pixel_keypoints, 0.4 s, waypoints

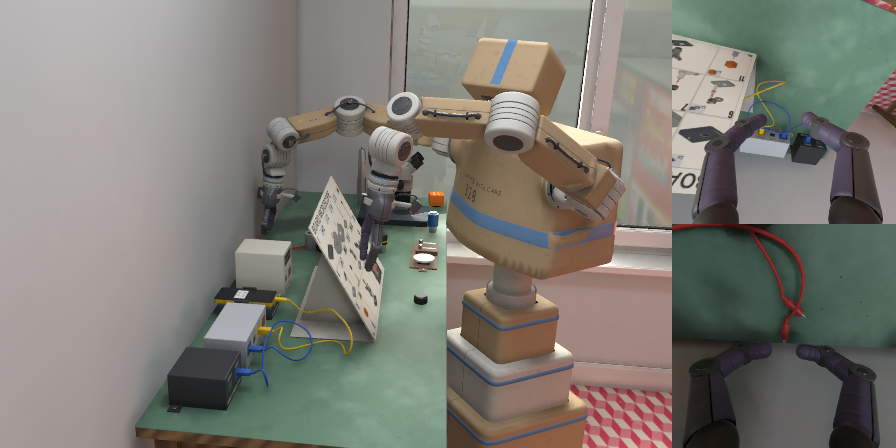R -202 25 2159, -14 93 34, -13 33 -94, 25, tips 0 -21 130, 0 21 130. L 62 70 1497, -19 94 29, 15 32 -93, 40, tips 0 28 146, 0 -28 147. Base. Camera 785, 1 -94 -33

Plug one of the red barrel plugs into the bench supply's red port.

R435481507432534505429541509t500500499i500500500 L541467500532559498527541502t500500500i500500500 B500500500
